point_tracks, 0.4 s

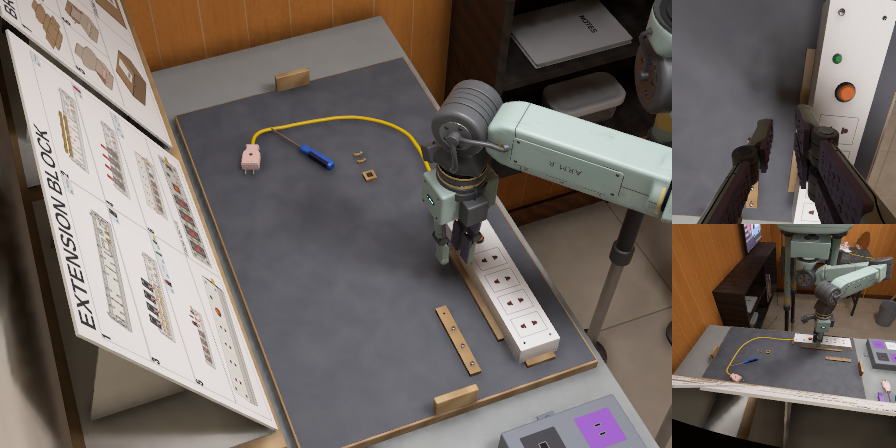R 162 33 1323, 2 65 76, 90 -34 26, 19. Base. Camera 1124, -2 -65 -76
0: (458.5, 188.2, 1.232)
1: (439.5, 251.6, 1.318)
2: (464.1, 241.9, 1.328)
base: (0.000, 0.000, 0.000)

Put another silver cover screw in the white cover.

0: (463.7, 216.8, 1.200)
1: (452.8, 286.1, 1.280)
2: (459.8, 264.2, 1.303)
